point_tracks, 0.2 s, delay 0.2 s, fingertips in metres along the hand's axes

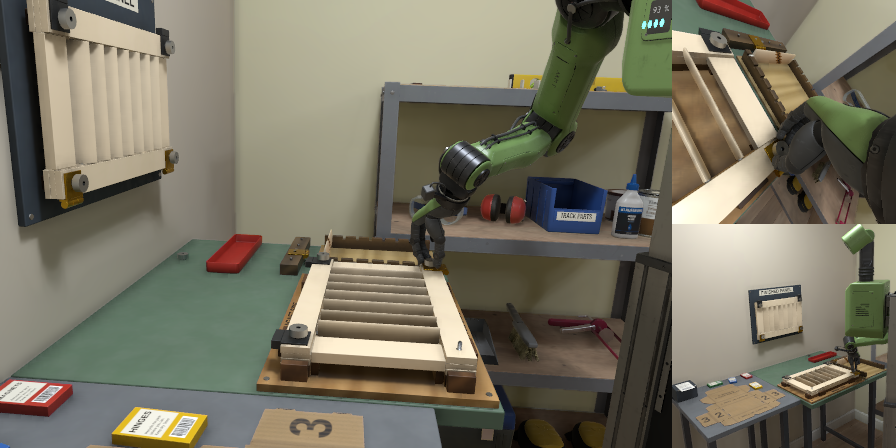R 191 70 1035, 9 97 23, -41 -17 90, 26, tips 15 26 124, 24 67 125, 7 67 125, -10 41 66. Base. Camera 364, 4 -97 -23
0: (426.1, 199.5, 1.007)
1: (436.0, 260.3, 1.014)
2: (422.9, 255.0, 1.056)
3 thumb: (0.015, 0.026, 0.124)
4 index: (0.024, 0.067, 0.125)
5 middle: (0.007, 0.067, 0.125)
6 ring: (-0.010, 0.041, 0.066)
base: (0.000, 0.000, 0.000)

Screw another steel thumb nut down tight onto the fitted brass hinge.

0: (426.2, 199.6, 1.007)
1: (435.2, 260.0, 1.017)
2: (423.7, 255.3, 1.053)
3 thumb: (0.015, 0.025, 0.124)
4 index: (0.024, 0.061, 0.125)
5 middle: (0.007, 0.059, 0.125)
